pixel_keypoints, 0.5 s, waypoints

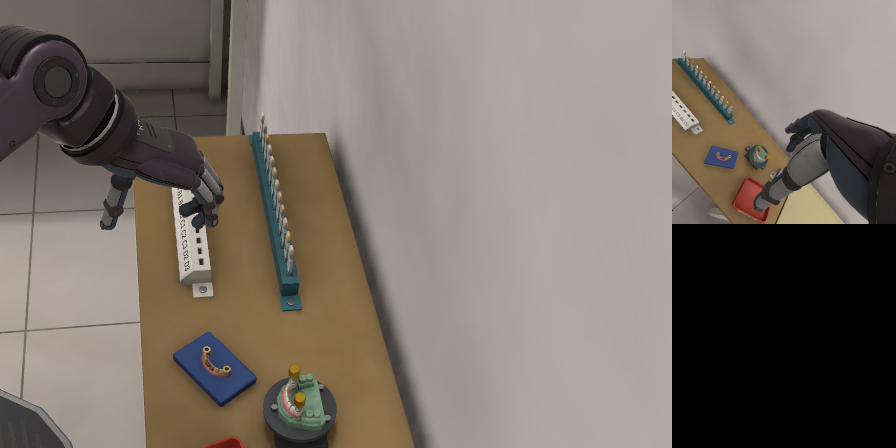R -158 -13 799, -12 70 70, 92 -20 35, 71, tips 13 -10 103, 15 89 104, 4 58 97, -11 65 101, -23 74 91. Base. Camera 908, 12 -70 -70

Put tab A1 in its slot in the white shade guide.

R325321501285489503370464498t500501500i497498501m501479465r502469457l505459460 B500500500
